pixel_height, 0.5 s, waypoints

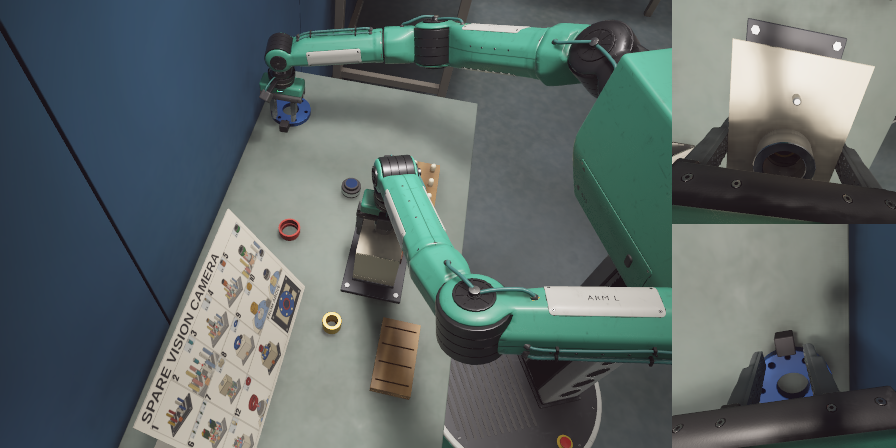R -107 1058 1061, 0 100 -1, -98 0 20, 42. L 140 1001 643, 0 100 0, 98 0 -22, 96. Base. Camera 1115, 3 83 55, 100 -3 0

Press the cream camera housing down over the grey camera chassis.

R284124018500501500464 L382231117501500500514 B500500500
